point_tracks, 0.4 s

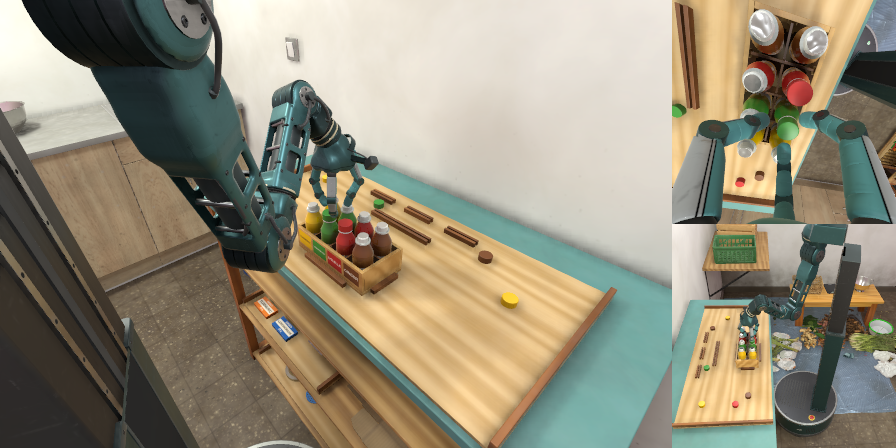R -1 -45 787, 3 83 56, -91 25 -32, 41, tips 0 -28 152, 25 15 153, -25 14 152. Base. Camera 577, -4 -82 -57
0: (332.4, 152.1, 0.720)
1: (346.8, 199.5, 0.797)
2: (321.8, 206.0, 0.778)
3: (0.000, -0.028, 0.152)
4: (0.025, 0.015, 0.153)
5: (-0.025, 0.014, 0.152)
base: (0.000, 0.000, 0.000)

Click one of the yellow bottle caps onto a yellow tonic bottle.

0: (376.1, 155.5, 0.683)
1: (387.4, 205.4, 0.758)
2: (360.9, 211.2, 0.742)
4: (0.026, 0.014, 0.153)
5: (-0.025, 0.014, 0.153)
